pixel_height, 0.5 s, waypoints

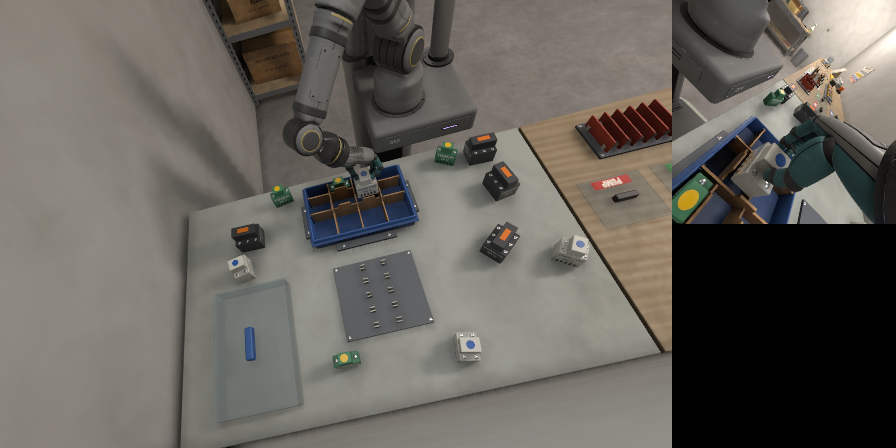R -38 646 474, 2 100 -1, 98 -1 20, 23, tips 14 20 104, 18 55 105, 4 56 105. Base. Camera 773, -15 87 46, 99 17 0

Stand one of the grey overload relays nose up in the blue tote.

R365185074499499499485t500518494i499487496m500493498 B500500500
